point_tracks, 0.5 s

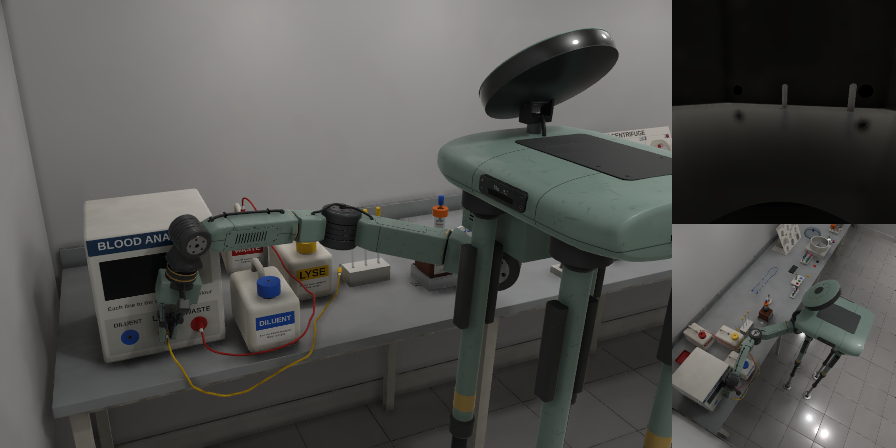R -368 234 1282, -30 85 43, 89 9 44, 12. Base. Camera 1565, 0 -93 -37
0: (177.3, 285.6, 1.231)
1: (159.6, 329.8, 1.275)
2: (174.5, 329.9, 1.289)
base: (0.000, 0.000, 0.000)

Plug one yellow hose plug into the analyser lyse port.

0: (177.3, 285.5, 1.232)
1: (156.1, 329.5, 1.273)
2: (178.1, 329.7, 1.294)
base: (0.000, 0.000, 0.002)
